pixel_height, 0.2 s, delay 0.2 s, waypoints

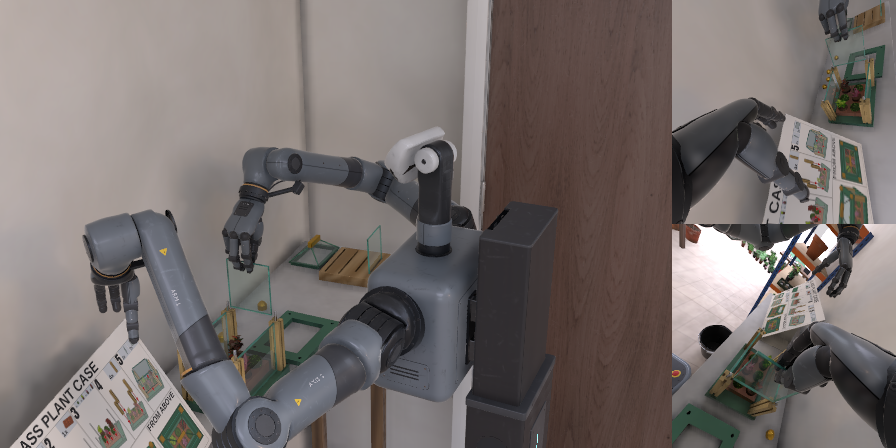R -207 750 1555, -3 100 -5, -41 -6 -91, 0, tips 17 39 123, 24 54 125, 6 54 124, -13 42 57. L -375 683 1210, 0 100 1, 37 1 -93, 96, tips 17 13 122, 29 -106 123, 6 -107 125, -18 -107 121. Camera 1015, -1 39 92, 100 3 0

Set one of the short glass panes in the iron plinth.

R248266257t503520492i499489495m500493496r500500500 L127318333500499500500
